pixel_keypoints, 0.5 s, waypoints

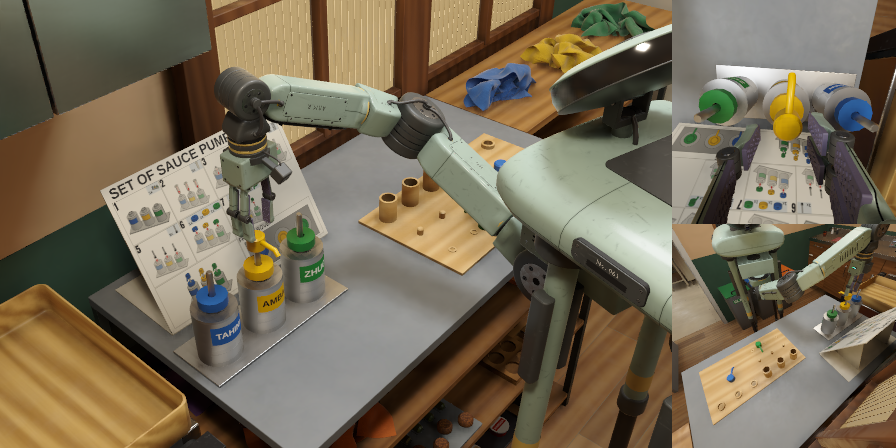R -140 -5 1359, 2 81 59, -63 47 -62, 49. Base. Camera 1042, -3 -80 -60

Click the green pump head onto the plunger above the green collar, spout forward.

R466359519488439511453455526 B500500500
